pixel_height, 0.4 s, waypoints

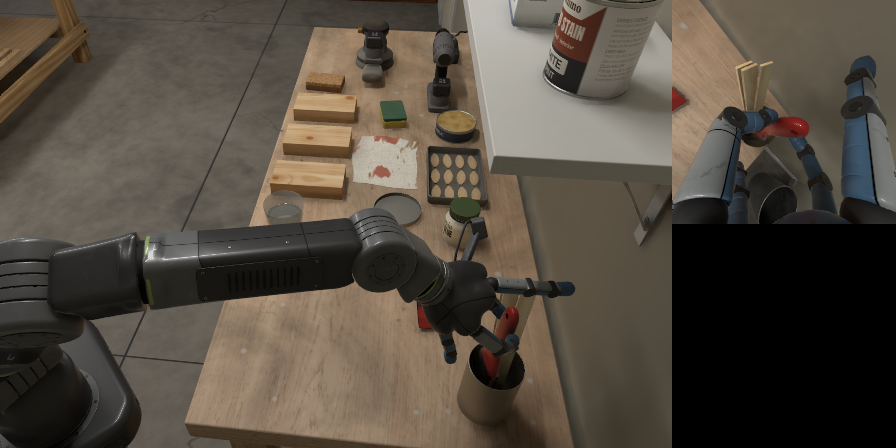R 226 602 415, 73 68 6, 9 -1 -100, 26, tips 0 -21 146, 97 0 143, 0 21 147, -97 0 143. Camera 821, -1 70 71, 100 1 0

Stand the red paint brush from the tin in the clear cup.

R495265332501501483486t500508497i503500497m500489495r497500497
